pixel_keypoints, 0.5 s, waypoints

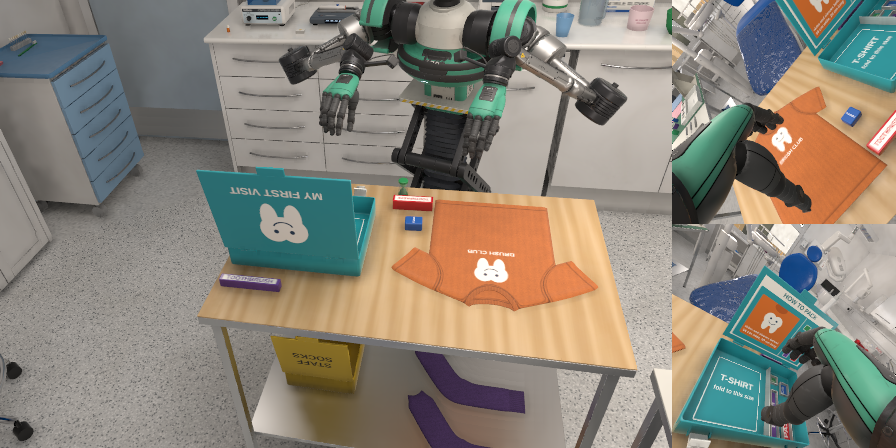R 19 -241 1403, -7 95 29, -37 25 -89, 78, tips 15 2 125, 21 96 125, 4 94 125, -12 95 122, -27 93 108. L 344 -205 1365, 7 79 61, 50 -56 66, 96, tips 15 12 123, 21 -106 124, 4 -106 125, -12 -107 122, -28 -104 102. Base. Camera 1739, -6 -79 -62

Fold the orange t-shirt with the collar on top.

R512284497516354500501361495t500497499i500499500m500501500r500501500l499503498 L646308498648360498632393498 B510609623
